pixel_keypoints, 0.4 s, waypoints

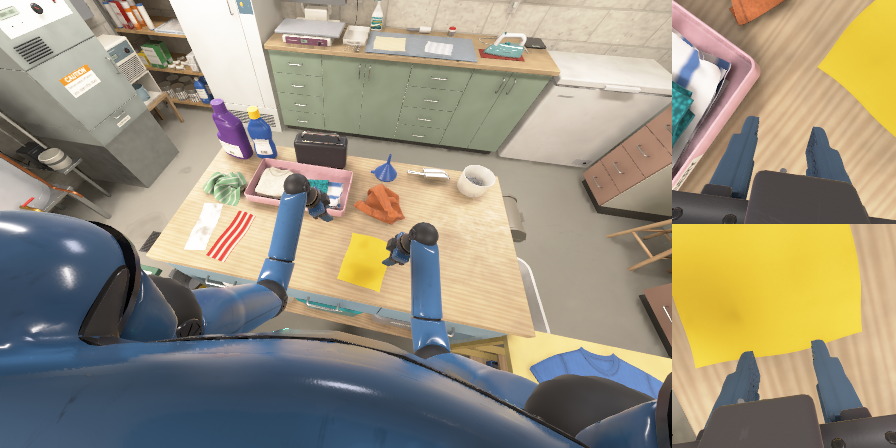R 195 118 829, -23 38 89, 35 -83 44, 48. L -34 -43 852, 36 30 88, 24 88 -40, 44. Base. Camera 850, 0 -53 -85

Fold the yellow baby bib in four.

R564535529546562520549539523 L491484507503520493503493504 B500500500
